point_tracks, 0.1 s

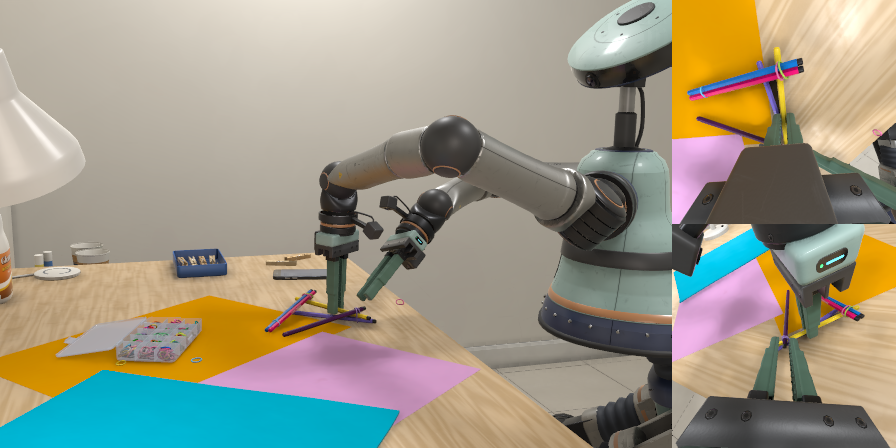R 56 123 1404, -58 69 -43, -48 13 86, 14. L -1 148 1417, -3 98 19, 59 -14 80, 7. Camera 417, 0 -98 -17
0: (403.1, 245.0, 1.456)
1: (371.6, 291.4, 1.389)
2: (361.6, 292.5, 1.418)
10: (336.5, 239.9, 1.394)
11: (339.0, 303.1, 1.428)
12: (330.1, 306.5, 1.406)

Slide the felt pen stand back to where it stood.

0: (407.7, 238.8, 1.462)
1: (376.6, 284.7, 1.396)
2: (366.5, 286.0, 1.425)
10: (336.5, 239.8, 1.394)
11: (337.8, 303.5, 1.425)
12: (331.3, 306.0, 1.409)
